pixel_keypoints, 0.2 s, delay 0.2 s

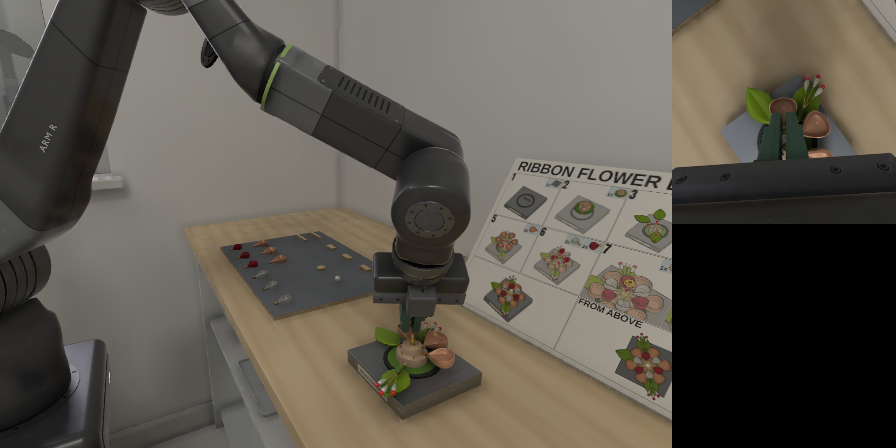R 105 138 548, 4 74 67, 100 1 -6, 4. Base. Camera 346, -1 -96 -27

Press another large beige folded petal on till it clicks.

R582577507563658507582659506 B500500500
